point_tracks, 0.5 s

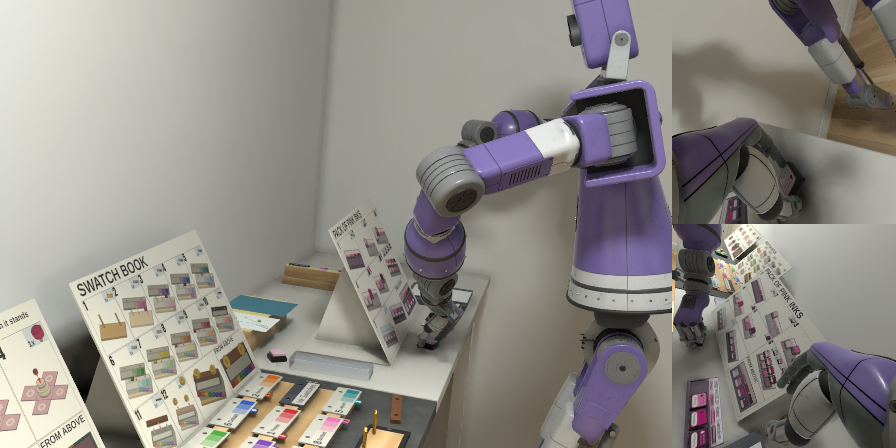R 255 -28 2089, -8 98 21, -89 3 -46, 42, tips 16 19 124, 24 75 125, 6 76 125, -10 40 66. L 205 252 1846, -39 77 51, -72 9 -69, 25, tips 15 -19 124, 15 -75 125, 6 -44 74, -10 -40 66. Base. Camera 625, 8 -98 -21
0: (443.7, 163.2, 2.064)
1: (449.1, 211.3, 2.103)
2: (428.1, 211.9, 2.074)
3: (0.016, 0.019, 0.124)
4: (0.024, 0.075, 0.125)
5: (0.006, 0.076, 0.125)
6: (-0.010, 0.040, 0.066)
10: (454.8, 299.3, 1.784)
11: (422.6, 341.0, 1.830)
12: (436.0, 337.1, 1.861)
13: (0.015, -0.019, 0.124)
14: (0.015, -0.075, 0.125)
15: (0.006, -0.044, 0.074)
16: (-0.010, -0.040, 0.066)
base: (0.000, 0.000, 0.000)

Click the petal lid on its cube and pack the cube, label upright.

0: (443.6, 163.2, 2.064)
1: (449.0, 211.3, 2.103)
2: (428.0, 211.9, 2.075)
3: (0.016, 0.018, 0.124)
4: (0.024, 0.076, 0.125)
6: (-0.010, 0.041, 0.065)
10: (455.1, 300.0, 1.785)
11: (425.0, 341.2, 1.836)
12: (434.0, 338.6, 1.857)
13: (0.016, -0.032, 0.122)
14: (0.016, -0.062, 0.123)
15: (0.006, -0.043, 0.071)
16: (-0.010, -0.040, 0.064)
